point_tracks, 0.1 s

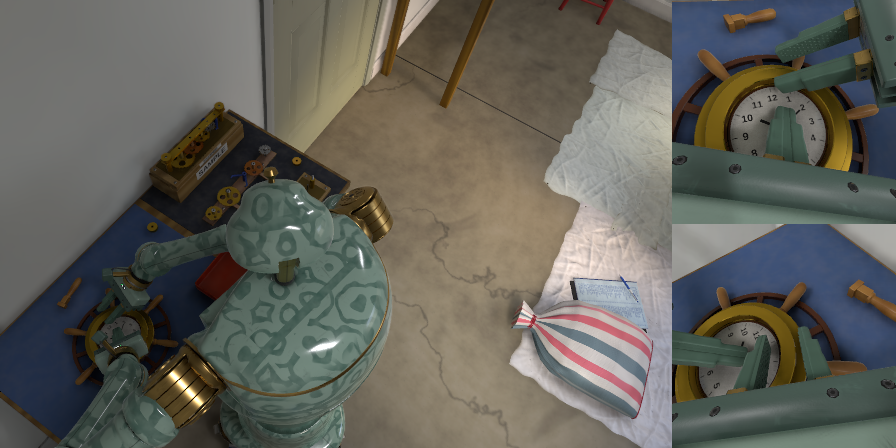R -595 232 1334, -68 69 24, -62 -72 32, 32. L -561 280 1324, -45 -30 84, 86 -40 31, 0. Base. Camera 1396, 10 -47 -88
0: (132.8, 281.6, 1.306)
1: (110.5, 320.2, 1.326)
2: (100.9, 304.7, 1.343)
10: (121.5, 356.4, 1.223)
11: (120.7, 330.2, 1.327)
12: (112.9, 333.8, 1.321)
base: (0.000, 0.000, 0.000)

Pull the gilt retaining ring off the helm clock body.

0: (133.5, 282.5, 1.312)
1: (111.3, 321.0, 1.333)
2: (101.8, 305.6, 1.349)
10: (123.0, 357.6, 1.233)
11: (122.2, 331.7, 1.337)
12: (114.5, 335.4, 1.331)
